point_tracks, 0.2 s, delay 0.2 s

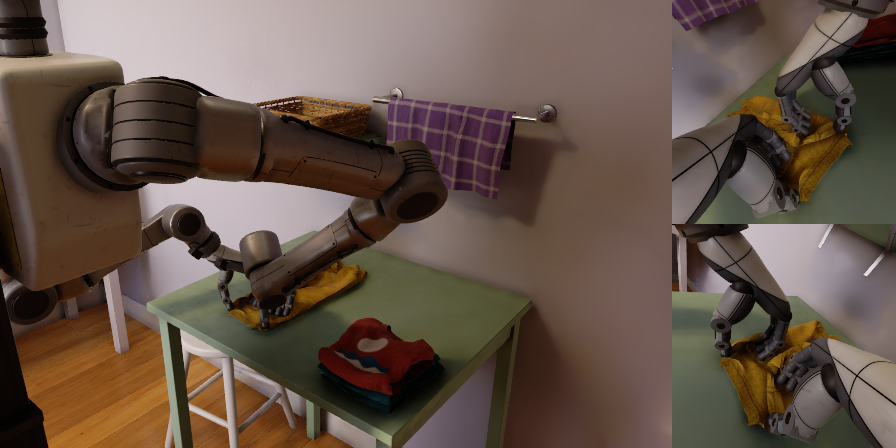R -145 202 1249, -10 91 40, 28 -36 89, 39, tips 14 23 134, 25 78 135, 7 78 135, -11 79 131. L -214 181 1304, 4 96 28, -92 15 -37, 39, tips 14 -23 134, 25 -78 135, 7 -78 135, -11 -79 131. Base. Camera 662, 0 -93 -36
0: (272.1, 266.7, 1.201)
1: (263.9, 321.6, 1.223)
2: (274.2, 308.2, 1.275)
3: (0.014, 0.023, 0.134)
4: (0.025, 0.078, 0.135)
5: (0.007, 0.078, 0.135)
6: (-0.011, 0.079, 0.131)
10: (237.4, 252.3, 1.270)
11: (229.2, 304.1, 1.293)
12: (254.4, 299.0, 1.315)
13: (0.014, -0.023, 0.134)
14: (0.025, -0.078, 0.135)
15: (0.007, -0.078, 0.135)
16: (-0.011, -0.079, 0.131)
base: (0.000, 0.000, 0.000)

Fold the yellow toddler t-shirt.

0: (273.1, 267.6, 1.203)
1: (265.7, 321.3, 1.229)
2: (274.3, 310.1, 1.273)
3: (0.015, 0.029, 0.134)
4: (0.025, 0.073, 0.135)
5: (0.007, 0.074, 0.135)
6: (-0.011, 0.074, 0.131)
10: (238.8, 253.1, 1.273)
11: (232.2, 304.4, 1.297)
12: (253.4, 300.2, 1.316)
13: (0.015, -0.028, 0.134)
14: (0.025, -0.074, 0.135)
15: (0.007, -0.073, 0.135)
16: (-0.011, -0.074, 0.131)
